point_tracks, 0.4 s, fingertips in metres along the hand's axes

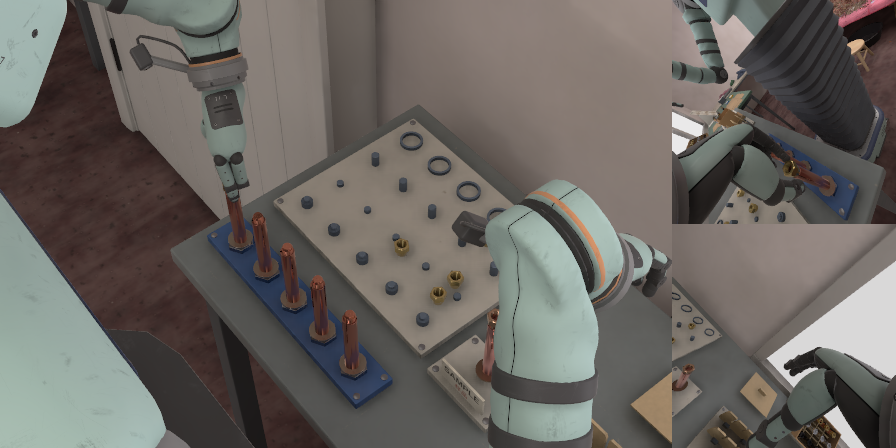R 220 72 868, 4 63 78, 80 -49 36, 81, tips 13 -10 103, 18 89 104, 3 90 105. L -120 -49 1182, 3 62 78, -28 -74 61, 15, tips 13 -20 104, 13 -59 106, 6 -36 62. Base. Camera 998, -4 -63 -78
0: (624.6, 218.2, 0.774)
1: (556.1, 341.5, 0.850)
2: (641.3, 278.6, 0.885)
3 thumb: (0.013, -0.010, 0.103)
4 index: (0.018, 0.089, 0.104)
5 middle: (0.003, 0.090, 0.105)
10: (215.9, 104.8, 1.088)
11: (225.5, 169.0, 1.193)
12: (232.4, 191.4, 1.171)
13 thumb: (0.013, -0.020, 0.104)
14 index: (0.013, -0.059, 0.106)
15 middle: (0.006, -0.036, 0.062)
base: (0.000, 0.000, 0.000)

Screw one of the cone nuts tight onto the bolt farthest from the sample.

0: (624.7, 218.7, 0.774)
1: (556.4, 341.8, 0.850)
2: (641.5, 278.9, 0.885)
10: (214.5, 105.6, 1.088)
11: (215.1, 175.3, 1.188)
12: (241.1, 186.3, 1.176)
13 thumb: (0.013, -0.019, 0.104)
